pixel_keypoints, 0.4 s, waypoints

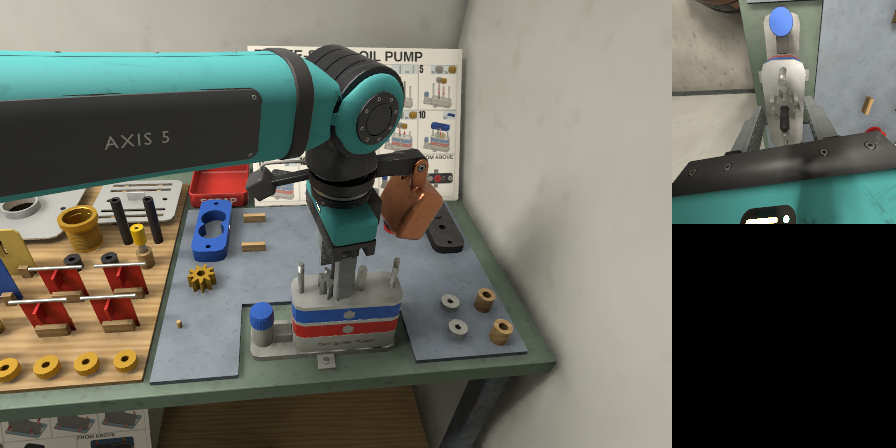R -2 60 541, -5 78 63, -31 -61 73, 51. Camera 512, 5 -78 -63

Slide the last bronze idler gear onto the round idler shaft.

R426437472437591474427532478
